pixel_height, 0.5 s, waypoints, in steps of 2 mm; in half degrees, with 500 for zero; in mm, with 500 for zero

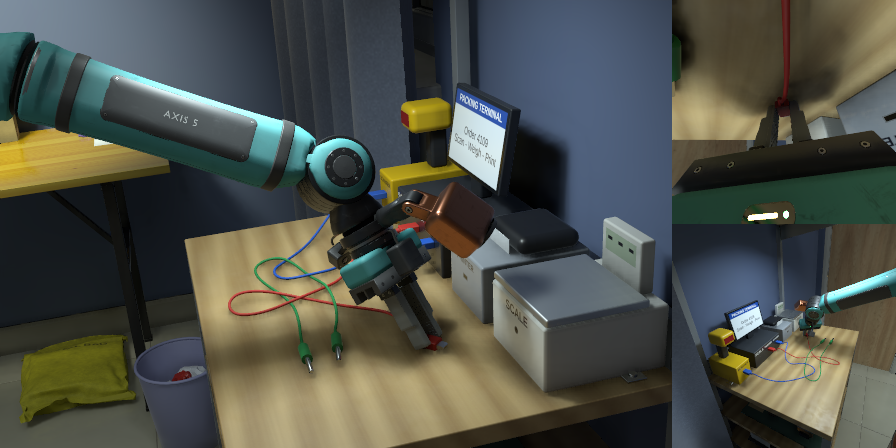R 65 502 889, 42 85 -32, 61 0 79, 17. Camera 1338, -3 37 93, 100 9 0

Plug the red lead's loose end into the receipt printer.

R419292444501489501491
